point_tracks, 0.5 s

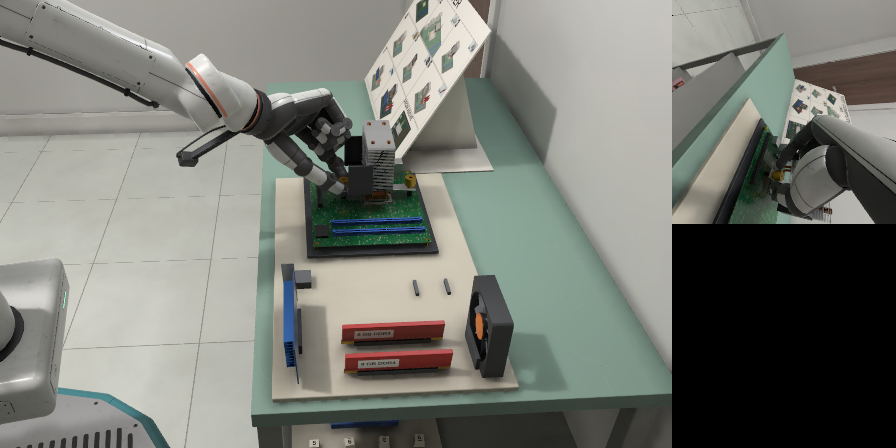R 7 -76 1099, 68 65 34, 19 -60 78, 11, tips 22 42 176, 28 87 178, 9 62 96, -14 58 83, -31 56 76. Base. Camera 644, 0 -81 -58
0: (287.5, 124.8, 1.058)
1: (337.5, 181.4, 1.087)
2: (340.9, 171.2, 1.111)
3: (0.022, 0.042, 0.176)
4: (0.028, 0.087, 0.178)
5: (0.009, 0.062, 0.096)
6: (-0.014, 0.058, 0.083)
7: (-0.031, 0.056, 0.076)
base: (0.000, 0.000, 0.000)

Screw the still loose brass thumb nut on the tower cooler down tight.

0: (293.2, 130.7, 1.026)
1: (341.6, 180.7, 1.087)
2: (337.8, 172.0, 1.107)
3: (0.021, 0.047, 0.177)
4: (0.022, 0.086, 0.178)
5: (0.009, 0.062, 0.105)
6: (-0.014, 0.057, 0.094)
7: (-0.030, 0.055, 0.085)
